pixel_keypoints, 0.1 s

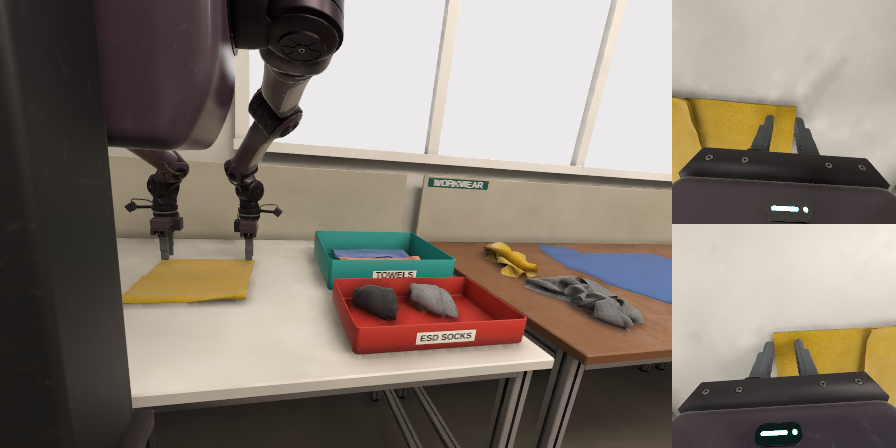R -279 98 971, -7 97 23, 19 24 -95, 30. L -516 90 925, -7 97 23, -18 -24 95, 30. Base. Camera 1191, 7 -97 -23

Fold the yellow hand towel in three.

R413495504414544504412552505 L330490503335543503329551503
